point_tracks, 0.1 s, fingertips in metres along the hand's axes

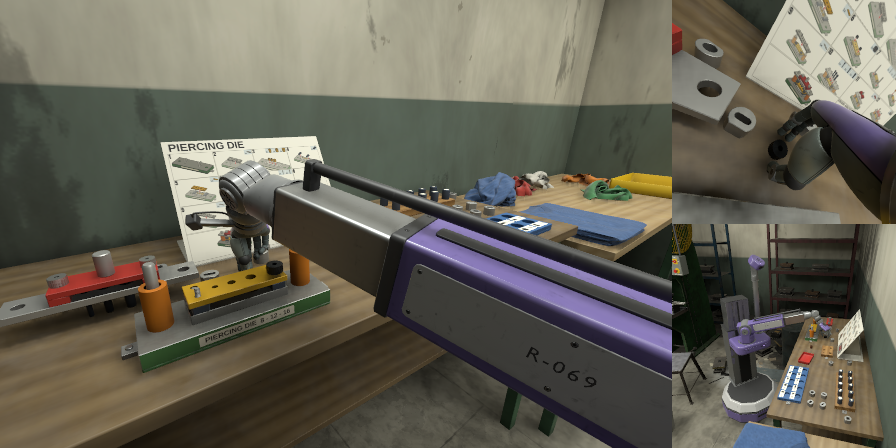R -187 98 651, 1 94 33, -32 -31 90, 42, tips 15 19 122, 24 76 123, 6 76 123, -9 31 79, -18 32 70. Base. Camera 323, 0 -95 -33
0: (238.7, 215.4, 0.611)
1: (245.8, 277.3, 0.623)
2: (244.0, 263.9, 0.679)
3 thumb: (0.015, 0.019, 0.122)
4 index: (0.024, 0.076, 0.123)
5 middle: (0.006, 0.076, 0.123)
6 ring: (-0.009, 0.031, 0.079)
7 little: (-0.018, 0.032, 0.070)
base: (0.000, 0.000, 0.000)

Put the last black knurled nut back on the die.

0: (239.0, 216.8, 0.612)
1: (246.1, 278.5, 0.625)
2: (244.3, 265.0, 0.680)
3 thumb: (0.015, 0.020, 0.122)
6 ring: (-0.009, 0.031, 0.078)
base: (0.000, 0.000, -0.001)
